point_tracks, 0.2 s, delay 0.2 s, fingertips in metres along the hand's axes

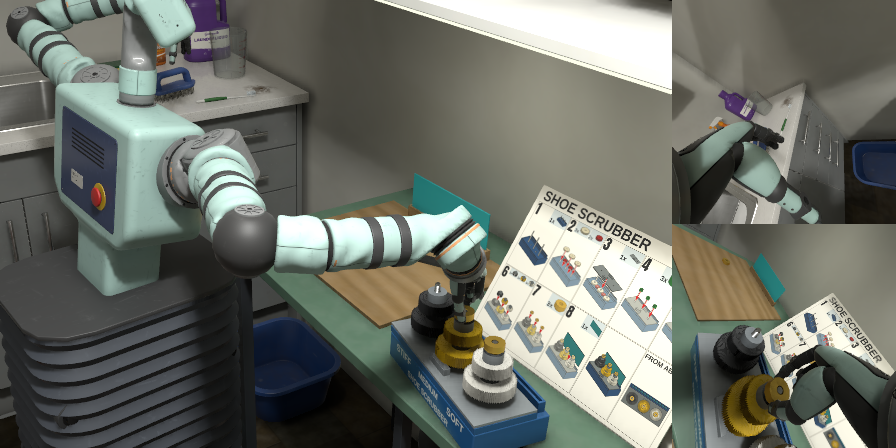R 203 138 1271, -3 90 44, 58 -35 74, 12, tips 8 22 104, 19 56 106, 6 37 58. L -380 -410 1954, -2 89 45, -19 44 -88, 81, tips 13 10 103, 18 -89 104, 3 -90 105. Base. Camera 862, 2 -89 -45
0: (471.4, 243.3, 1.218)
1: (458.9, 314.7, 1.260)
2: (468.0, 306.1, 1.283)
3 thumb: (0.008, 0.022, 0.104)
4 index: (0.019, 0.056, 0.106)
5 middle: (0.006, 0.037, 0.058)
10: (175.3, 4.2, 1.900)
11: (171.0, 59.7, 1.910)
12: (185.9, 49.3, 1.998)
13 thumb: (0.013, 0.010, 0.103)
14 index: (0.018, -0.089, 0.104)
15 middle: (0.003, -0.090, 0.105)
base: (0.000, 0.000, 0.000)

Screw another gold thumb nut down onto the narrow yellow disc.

0: (470.7, 242.7, 1.219)
1: (458.0, 311.1, 1.268)
2: (468.7, 308.4, 1.276)
3 thumb: (0.018, 0.048, 0.095)
4 index: (0.017, 0.031, 0.095)
5 middle: (0.006, 0.037, 0.054)
10: (175.4, 4.4, 1.900)
11: (171.0, 59.8, 1.909)
12: (186.0, 49.4, 1.998)
